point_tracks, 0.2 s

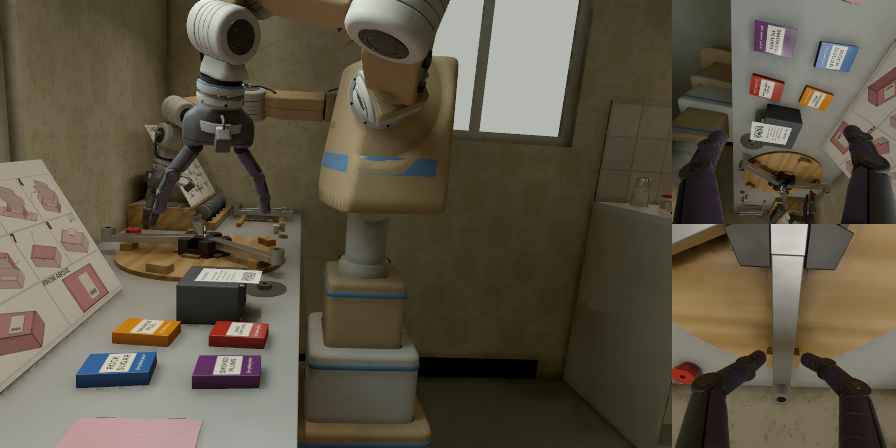R -502 -5 1212, -31 94 16, 7 19 -98, 38, tips 0 -28 146, 0 26 146. L -175 -28 651, -17 87 47, -94 1 -35, 126, tips 0 75 146, 0 -74 147. Base. Camera 1125, 6 -98 -19
0: (160.1, 178.7, 1.193)
1: (152.6, 219.2, 1.240)
2: (145.5, 223.1, 1.184)
3: (0.000, -0.028, 0.146)
4: (0.000, 0.026, 0.146)
10: (218.4, 123.3, 0.596)
11: (160.3, 203.1, 0.626)
12: (264.2, 204.2, 0.677)
13: (0.000, 0.075, 0.146)
14: (0.000, -0.074, 0.147)
base: (0.000, 0.000, 0.000)

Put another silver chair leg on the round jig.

0: (160.0, 178.5, 1.193)
1: (152.5, 219.0, 1.240)
2: (145.4, 222.9, 1.184)
10: (218.1, 123.3, 0.596)
11: (160.0, 203.2, 0.625)
12: (264.0, 204.2, 0.677)
